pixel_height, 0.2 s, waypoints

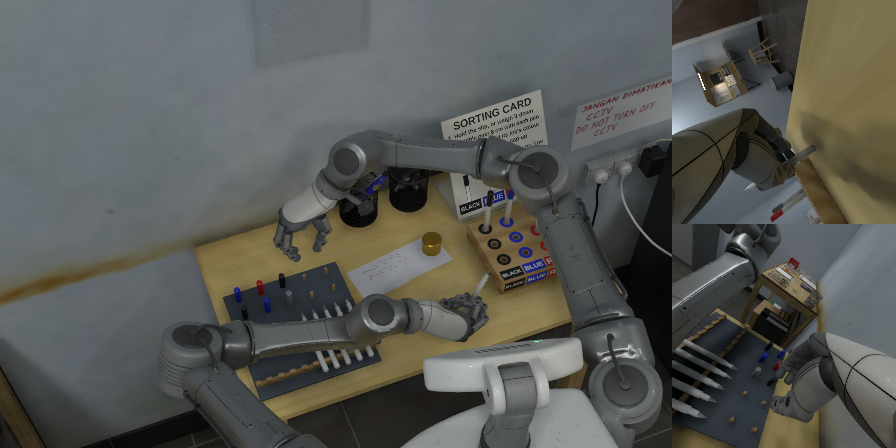R -105 1484 1153, 1 100 -1, -96 1 -27, 26, tips 15 30 134, 25 72 135, 7 72 135, -11 44 71. L 206 1550 1070, 52 30 80, -80 -16 58, 4, tips 17 -41 134, 26 -61 135, 9 -61 136, -10 -40 65. Base. Camera 1602, -3 77 63, 100 3 0

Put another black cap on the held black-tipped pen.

R280259093500503501501t500500500i500500500m500500501r500499500 L469301053500500500496t501472487i496515493m497516491r500499499 B500500500
